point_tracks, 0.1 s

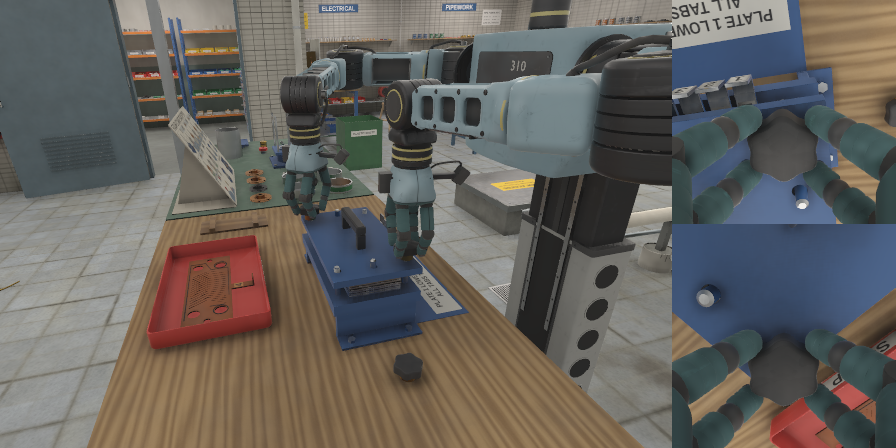R -54 -37 805, 3 91 41, -46 38 -80, 23, tips 18 -20 131, 19 20 131, -19 20 131, -19 -21 131. L 117 32 640, 3 91 41, 9 41 -91, 23, tips 19 19 131, 19 -20 131, -19 -21 131, -19 20 131. Base. Camera 1291, -3 -91 -41
0: (305.0, 148.0, 0.755)
1: (314.0, 201.8, 0.822)
2: (303.2, 209.0, 0.788)
3: (0.018, -0.020, 0.131)
4: (0.019, 0.020, 0.131)
5: (-0.019, 0.020, 0.131)
6: (-0.019, -0.021, 0.131)
10: (409.9, 171.9, 0.591)
11: (409.5, 248.3, 0.621)
12: (402.7, 236.5, 0.660)
13: (0.019, 0.019, 0.131)
14: (0.019, -0.020, 0.131)
15: (-0.019, -0.021, 0.131)
16: (-0.019, 0.020, 0.131)
base: (0.000, 0.000, 0.000)

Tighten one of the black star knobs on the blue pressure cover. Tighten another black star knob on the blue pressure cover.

0: (304.7, 148.3, 0.755)
1: (312.9, 204.1, 0.812)
2: (304.1, 207.3, 0.798)
3: (0.018, 0.004, 0.119)
4: (0.019, -0.015, 0.111)
5: (-0.019, -0.015, 0.111)
6: (-0.019, 0.015, 0.111)
10: (409.7, 172.3, 0.591)
11: (405.2, 245.9, 0.630)
12: (406.5, 239.3, 0.651)
13: (0.019, 0.002, 0.123)
14: (0.019, 0.008, 0.117)
15: (-0.019, 0.008, 0.117)
16: (-0.019, -0.006, 0.118)
